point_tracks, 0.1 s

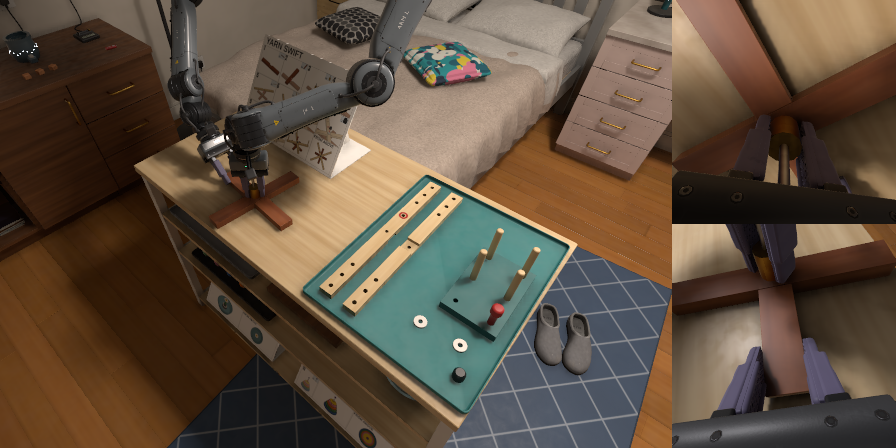R -300 -140 1224, 50 86 12, -74 50 -46, 39. L -225 -92 1155, 0 68 73, -100 4 -3, 29. Base. Camera 825, 0 -68 -74
0: (211.2, 139.5, 1.210)
1: (241.6, 171.0, 1.238)
2: (224.4, 180.0, 1.211)
10: (247.1, 155.4, 1.067)
11: (245.0, 190.2, 1.154)
12: (262.8, 189.5, 1.156)
base: (0.000, 0.000, 0.000)

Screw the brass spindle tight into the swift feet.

0: (211.1, 139.6, 1.210)
1: (240.2, 171.7, 1.236)
2: (225.9, 179.2, 1.213)
10: (247.1, 155.3, 1.067)
11: (250.7, 188.8, 1.158)
12: (257.0, 190.7, 1.152)
